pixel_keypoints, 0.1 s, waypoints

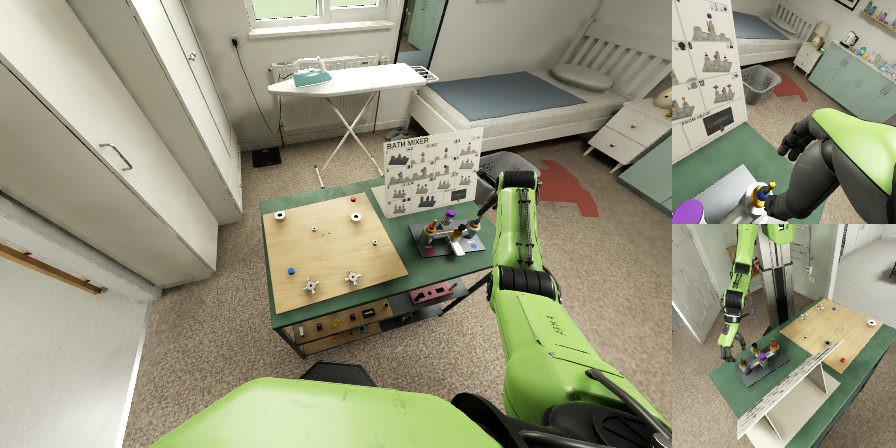R 512 -51 758, -6 52 85, 85 -42 32, 52, tips 15 14 124, 24 81 125, 6 82 125, -10 41 66. Base. Camera 734, 0 -60 -80

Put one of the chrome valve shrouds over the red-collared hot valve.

R636441541611487524622467541t500498500i500499500m500499500r500500500 B500500500
